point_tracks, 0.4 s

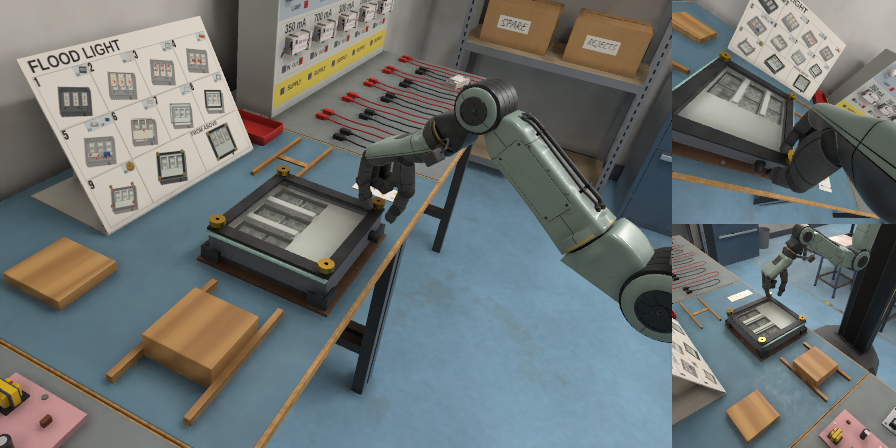R 77 -30 932, -13 81 57, -75 -46 48, 15, tips 20 33 149, 21 81 150, 8 53 90, -14 49 80. Base. Camera 576, 13 -81 -57
0: (392.5, 144.4, 0.863)
1: (387.3, 210.4, 0.923)
2: (371.6, 201.7, 0.940)
3: (0.020, 0.033, 0.149)
4: (0.021, 0.081, 0.150)
5: (0.008, 0.053, 0.090)
6: (-0.014, 0.049, 0.080)
base: (0.000, 0.000, 0.000)

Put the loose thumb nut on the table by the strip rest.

0: (390.5, 136.7, 0.886)
1: (385.3, 201.7, 0.945)
2: (370.3, 193.5, 0.962)
3: (0.019, 0.033, 0.148)
4: (0.020, 0.079, 0.150)
6: (-0.013, 0.049, 0.080)
base: (0.000, 0.000, -0.001)
